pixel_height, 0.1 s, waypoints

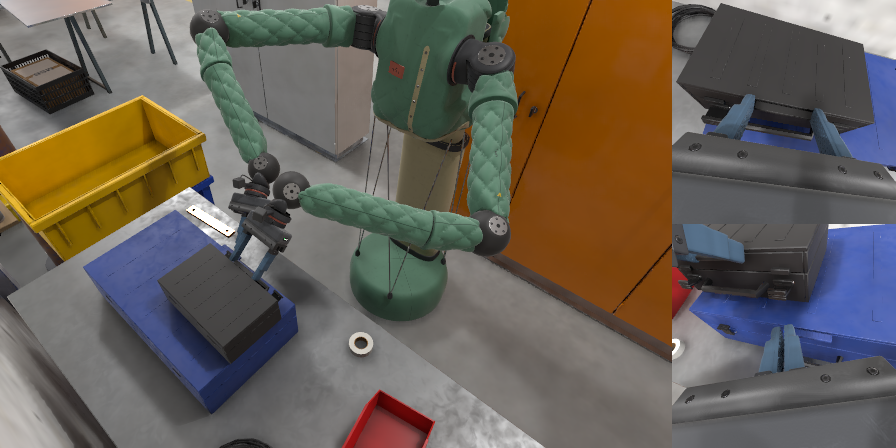R -252 860 759, -25 50 -83, -96 0 29, 4. L -213 803 630, -52 64 -57, -73 0 68, 72. Camera 1021, 0 72 69, 100 0 0

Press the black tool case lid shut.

R241239161500501500503 L245266212500500500496
